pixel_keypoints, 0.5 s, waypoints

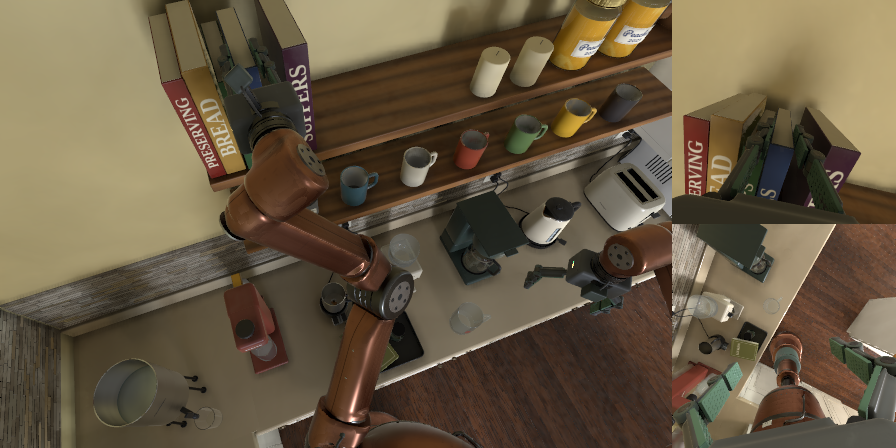R 526 172 875, 1 48 88, 91 37 -21, 138. L -147 -263 580, -34 -79 51, 94 -31 16, 33. Camera 2499, -1 -48 -88

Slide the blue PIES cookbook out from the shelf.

R750581500 L426327469413251467401255476
